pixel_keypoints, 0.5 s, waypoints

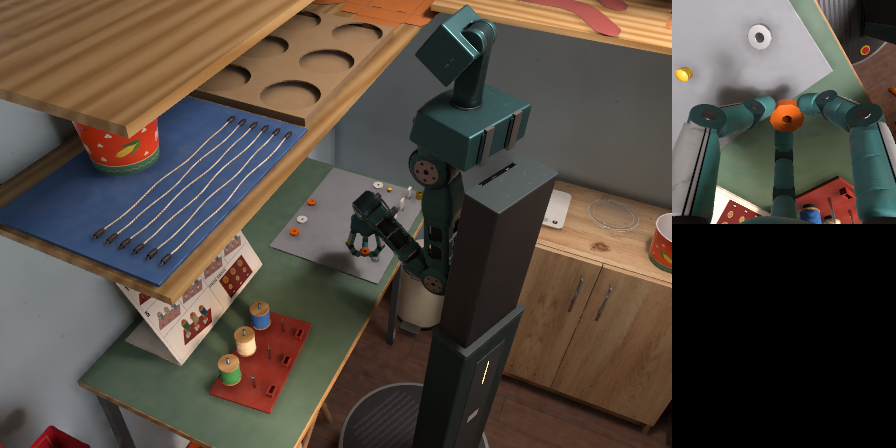R 86 78 1796, -1 75 66, -7 66 -75, 25, tips 0 -18 153, 19 11 152, -19 11 153. Base. Camera 2223, 1 -75 -66

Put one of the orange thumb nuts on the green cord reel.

R508508462506548460508559466t500514494i484492492m518488490 B500500500
